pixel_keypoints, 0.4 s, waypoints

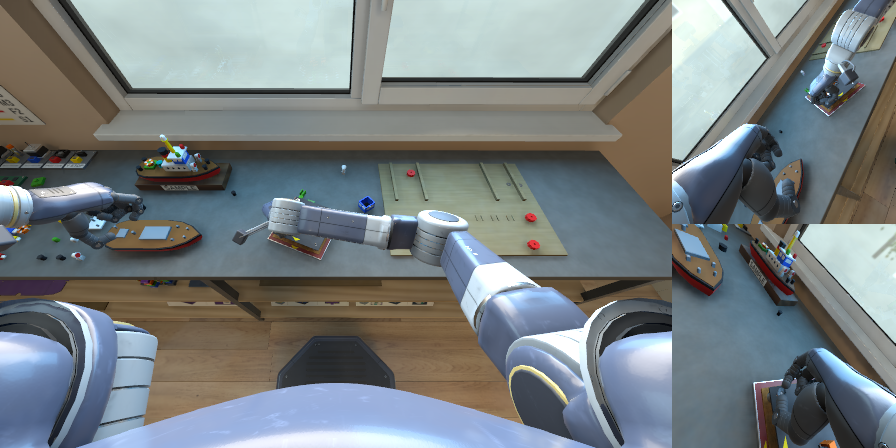R -171 14 694, -1 51 86, -50 -74 44, 3, tips 18 33 107, 19 57 107, 7 44 65, -10 42 57, -22 41 52. L -419 11 466, 0 54 84, -48 74 -47, 21, tips 17 -22 107, 17 -72 108, 6 -43 74, -10 -40 66, -21 -39 60. Base. Head 0 57. Camera 631, 0 -54 -84

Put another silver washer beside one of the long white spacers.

R434472508443510510441504504t500504498i500496498m500500500r500499500l500500500 L233447500280520497301493503t500500500i500500500m500500501r500500500l500501499 B500500500
